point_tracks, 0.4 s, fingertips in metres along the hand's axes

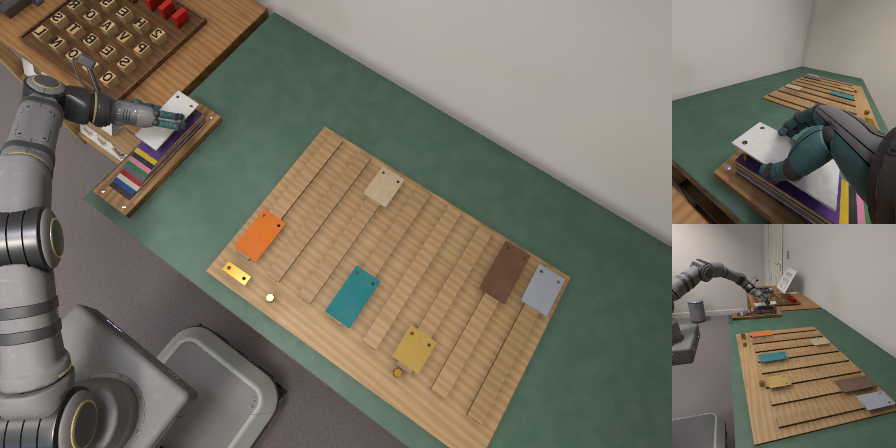R -349 -230 887, 33 -22 92, 89 41 -23, 49, tips 14 8 104, 18 66 105, 4 73 106. Base. Camera 1702, 4 -34 -94
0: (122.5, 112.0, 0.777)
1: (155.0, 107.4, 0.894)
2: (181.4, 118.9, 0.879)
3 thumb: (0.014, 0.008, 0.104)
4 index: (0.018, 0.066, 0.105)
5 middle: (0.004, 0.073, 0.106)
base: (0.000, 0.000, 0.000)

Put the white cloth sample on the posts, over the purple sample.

0: (123.5, 113.1, 0.778)
1: (158.6, 109.5, 0.894)
2: (179.3, 118.5, 0.882)
3 thumb: (0.014, 0.015, 0.104)
5 middle: (0.003, 0.067, 0.105)
